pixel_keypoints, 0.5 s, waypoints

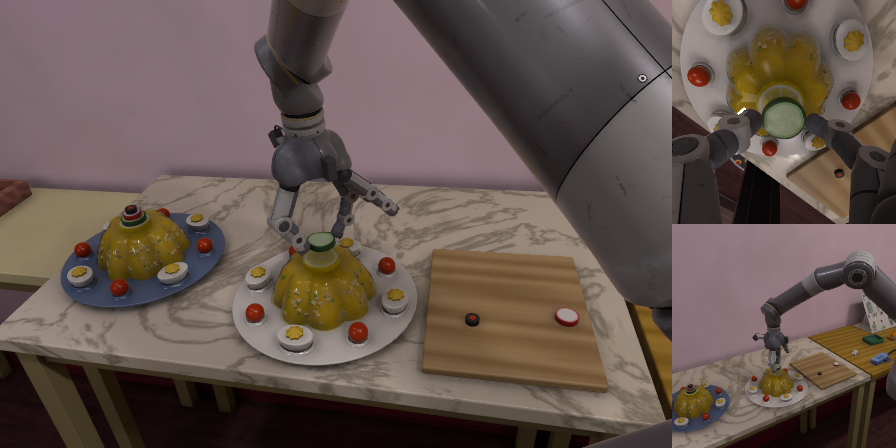R -25 15 838, 10 83 54, 83 -37 41, 43, tips 0 -34 176, 30 120 161, 0 32 178, -30 120 161. Base. Camera 592, -7 -84 -53

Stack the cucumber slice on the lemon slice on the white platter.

R472413502466525502497504500t500501500i500502498m500499500r500500499 B500500500
